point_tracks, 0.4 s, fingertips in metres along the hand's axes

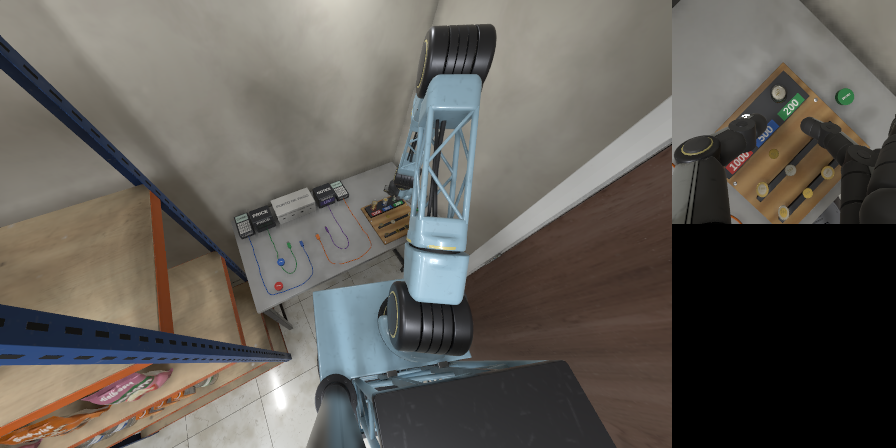R 319 -147 1146, 16 14 98, 92 32 -20, 39, tips 0 -32 176, 30 123 159, 0 30 178, -30 119 162. Base. Camera 1827, 0 -52 -85
0: (400.2, 187.2, 1.029)
1: (391.8, 192.6, 1.152)
2: (403.1, 196.0, 1.140)
3 thumb: (0.000, -0.032, 0.176)
4 index: (0.030, 0.123, 0.159)
5 middle: (0.000, 0.030, 0.178)
6 ring: (-0.030, 0.119, 0.162)
base: (0.000, 0.000, 0.000)

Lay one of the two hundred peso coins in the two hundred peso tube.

0: (401.0, 187.8, 1.015)
1: (392.0, 193.4, 1.137)
2: (403.6, 196.9, 1.126)
3 thumb: (0.000, -0.032, 0.175)
4 index: (0.030, 0.124, 0.157)
5 middle: (0.000, 0.031, 0.178)
6 ring: (-0.030, 0.124, 0.157)
